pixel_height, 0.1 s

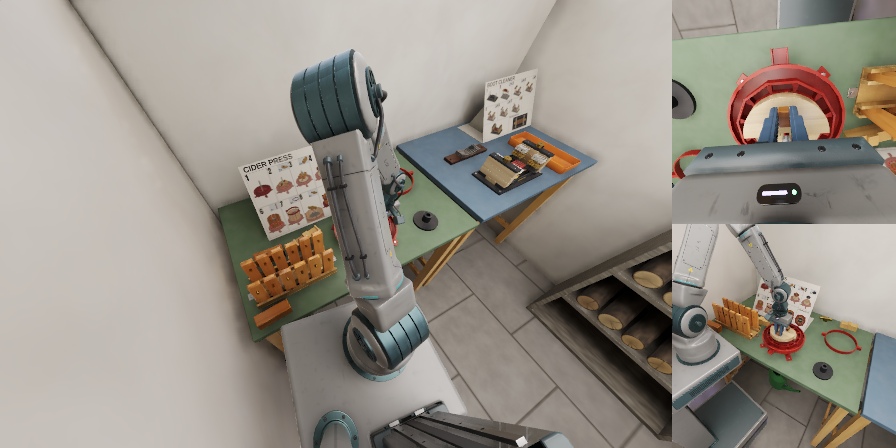R 143 636 465, 0 100 0, -89 0 -46, 15. Base. Camera 764, 0 80 60, 100 0 0

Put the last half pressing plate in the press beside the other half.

R375227126500500500485 B500500500
